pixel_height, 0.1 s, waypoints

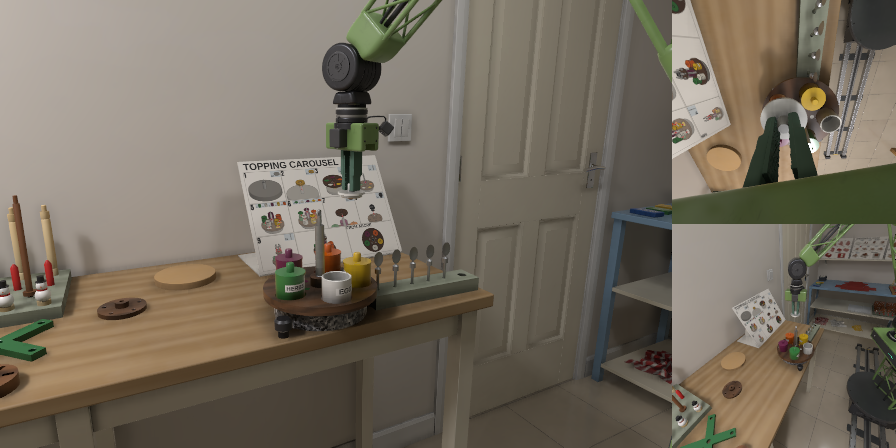R 31 150 915, 0 100 0, 63 0 -78, 13. Base. Camera 376, 0 23 97, 100 0 0

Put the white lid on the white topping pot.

R347187238500500500487 B500501500
